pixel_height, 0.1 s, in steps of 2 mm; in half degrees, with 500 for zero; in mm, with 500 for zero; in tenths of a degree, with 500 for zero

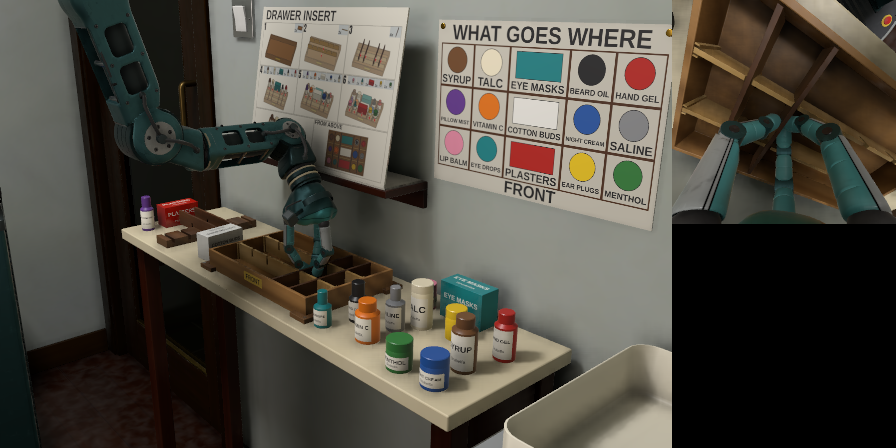R -50 478 1228, 1 100 -2, -64 2 77, 3, tips 0 -13 153, 7 4 152, -7 4 152. Base. Camera 1335, 0 31 95, 100 1 0

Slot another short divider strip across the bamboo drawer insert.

R311265429500500500502t500498500i501501500m499501500 B500500500
